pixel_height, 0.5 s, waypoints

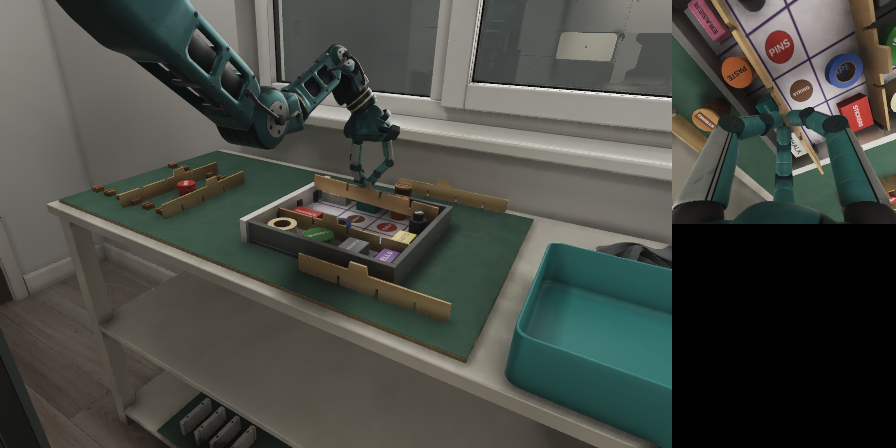R 68 312 865, 0 100 -4, -100 0 2, 4, tips 0 -10 149, 11 6 150, -8 4 149. Base. Camera 407, 0 43 90, 100 -1 0

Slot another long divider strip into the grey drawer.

R365170116500500500509t500495502i502501501m496502502 B500500500
